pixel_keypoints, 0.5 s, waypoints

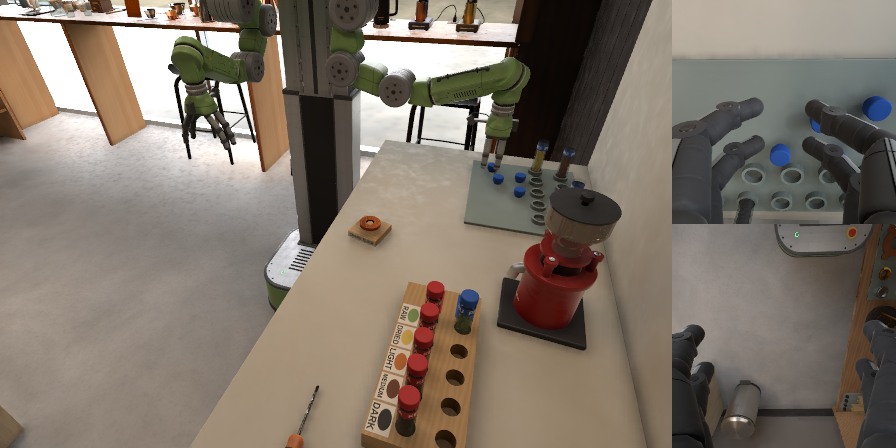R -392 -259 1240, 3 79 61, 94 19 -30, 126, tips 18 -74 147, 18 74 147, -18 74 147, -18 -74 147. L 467 -190 1211, 3 80 60, 36 -57 74, 34, tips 18 25 146, 18 -25 147, -18 -25 146, -18 25 146. Base. Camera 711, -3 -79 -61

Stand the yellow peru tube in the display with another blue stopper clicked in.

R364318500 L664349601657393597656406594t500499500i500502500m500501500r500499500 B500500500
